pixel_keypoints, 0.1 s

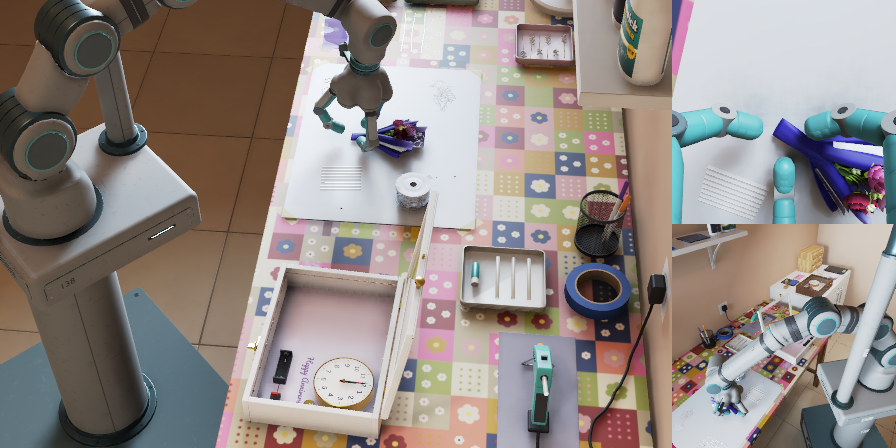R 40 -183 2286, -8 67 74, 98 18 -5, 44, tips 0 -32 161, 27 16 161, -27 16 161. Camera 1520, -3 -70 -71

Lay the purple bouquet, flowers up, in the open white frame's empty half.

R524304503503366503533373503t500500500i500500500m500500500
